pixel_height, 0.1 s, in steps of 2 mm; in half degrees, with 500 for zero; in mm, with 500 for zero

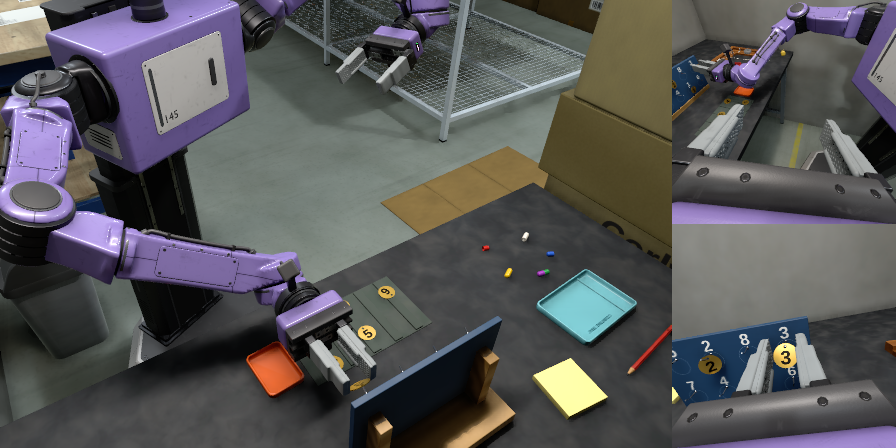R 29 566 377, 55 -4 -84, -84 0 -55, 30. L 53 414 904, -63 37 -68, -68 14 71, 94. Camera 1554, 1 65 76, 100 -1 0

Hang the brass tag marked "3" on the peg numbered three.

R356377493500500500499 L362078570
